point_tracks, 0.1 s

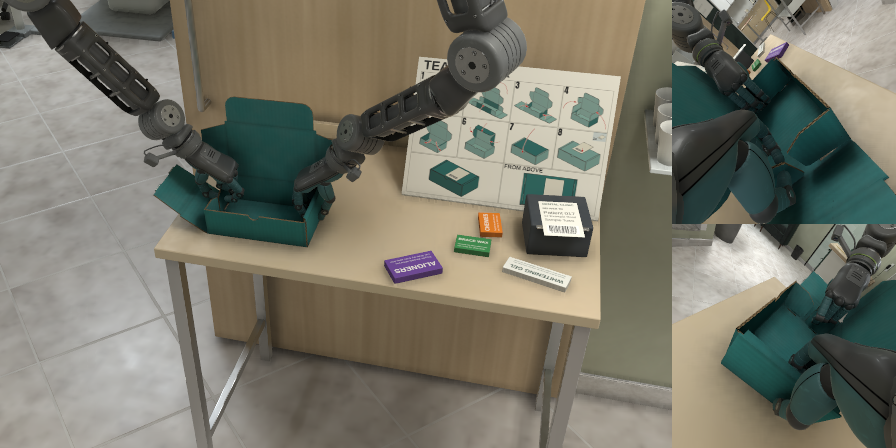R -41 -19 1697, 8 77 63, -98 -6 19, 7, tips 16 38 122, 22 60 124, 5 60 124, -13 59 121. L -242 -50 1737, 5 69 72, -97 -13 20, 2, tips 17 -35 107, 18 -60 107, 7 -45 61, -10 -43 55. Base. Camera 1807, -1 -81 -59
0: (309.6, 167.4, 1.621)
1: (321.6, 214.2, 1.695)
2: (308.9, 213.5, 1.700)
3: (0.016, 0.038, 0.122)
4: (0.022, 0.060, 0.124)
5: (0.005, 0.060, 0.124)
6: (-0.013, 0.059, 0.121)
10: (213.0, 157.7, 1.650)
11: (217.2, 199.0, 1.739)
12: (227.1, 200.3, 1.734)
13: (0.017, -0.035, 0.107)
14: (0.018, -0.060, 0.107)
15: (0.007, -0.045, 0.061)
16: (-0.010, -0.043, 0.055)
base: (0.000, 0.000, 0.000)

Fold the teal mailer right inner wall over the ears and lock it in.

0: (309.7, 167.4, 1.622)
1: (320.0, 214.0, 1.696)
2: (310.7, 213.5, 1.700)
3: (0.018, 0.063, 0.111)
4: (0.020, 0.041, 0.117)
5: (0.005, 0.050, 0.121)
6: (-0.012, 0.055, 0.119)
10: (213.5, 158.0, 1.652)
11: (217.7, 199.2, 1.741)
12: (227.5, 200.5, 1.736)
15: (0.007, -0.045, 0.063)
